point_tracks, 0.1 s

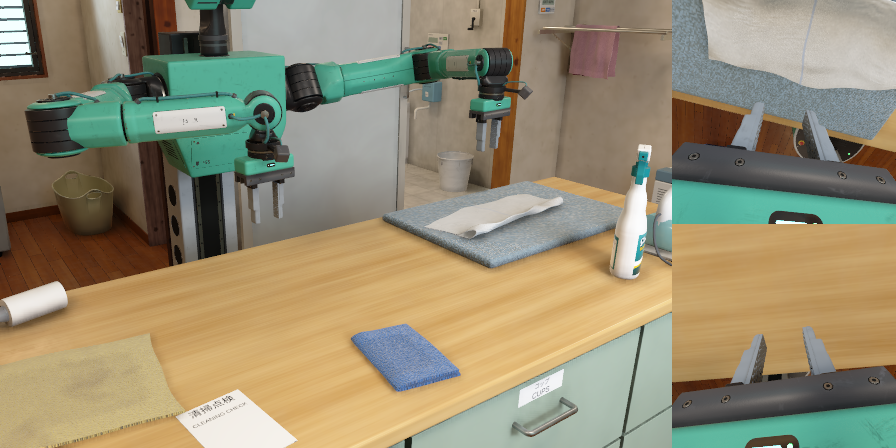R -139 -20 1261, 1 94 33, -79 21 -58, 42. L 393 -205 1626, 0 94 33, -76 21 -61, 44. Camera 543, 0 -94 -34
0: (263.1, 154.9, 1.222)
1: (278.8, 210.2, 1.279)
2: (252.6, 216.4, 1.243)
10: (490.1, 97.3, 1.586)
11: (478.6, 145.7, 1.606)
12: (493.9, 142.3, 1.645)

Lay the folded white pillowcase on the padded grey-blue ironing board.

done
